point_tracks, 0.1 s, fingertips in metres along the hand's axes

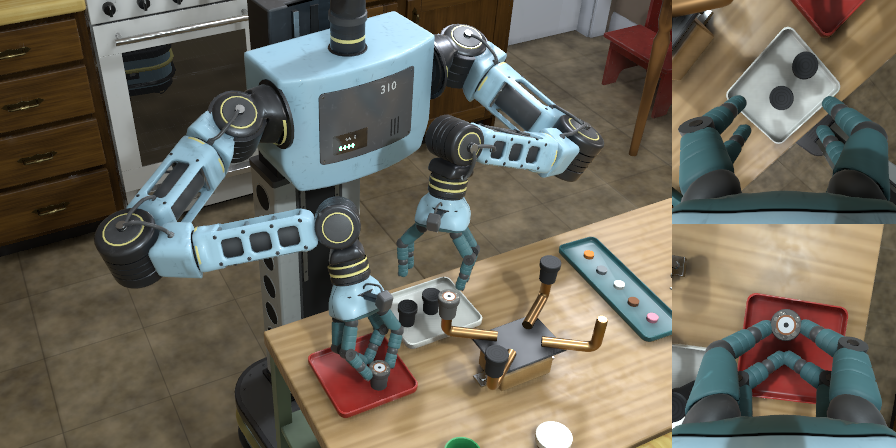R 54 206 1237, 23 95 22, -83 31 -46, 24, tips 19 -18 130, 19 22 131, -19 5 126, -19 -5 126. L 160 77 1342, -9 93 36, -94 -21 28, 78, tips 19 47 131, 19 -47 131, -19 -47 131, -19 47 131. Base. Camera 957, -1 -79 -62
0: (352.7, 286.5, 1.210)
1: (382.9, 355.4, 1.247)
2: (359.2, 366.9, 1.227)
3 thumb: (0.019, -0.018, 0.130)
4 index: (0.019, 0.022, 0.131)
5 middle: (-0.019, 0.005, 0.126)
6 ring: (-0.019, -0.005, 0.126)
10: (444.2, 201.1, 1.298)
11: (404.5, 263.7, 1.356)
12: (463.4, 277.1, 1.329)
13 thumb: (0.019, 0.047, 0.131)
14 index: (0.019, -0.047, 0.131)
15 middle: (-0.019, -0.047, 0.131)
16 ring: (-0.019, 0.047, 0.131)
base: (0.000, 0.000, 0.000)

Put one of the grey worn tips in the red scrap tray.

0: (352.7, 286.4, 1.210)
1: (379.0, 357.2, 1.243)
2: (363.4, 364.8, 1.230)
3 thumb: (0.019, 0.009, 0.116)
4 index: (0.019, -0.019, 0.105)
5 middle: (-0.019, -0.021, 0.106)
6 ring: (-0.019, 0.021, 0.106)
10: (444.4, 203.3, 1.300)
11: (405.6, 265.9, 1.357)
12: (462.7, 279.0, 1.331)
13 thumb: (0.019, 0.041, 0.131)
14 index: (0.019, -0.042, 0.131)
15 middle: (-0.019, -0.042, 0.131)
16 ring: (-0.019, 0.042, 0.131)
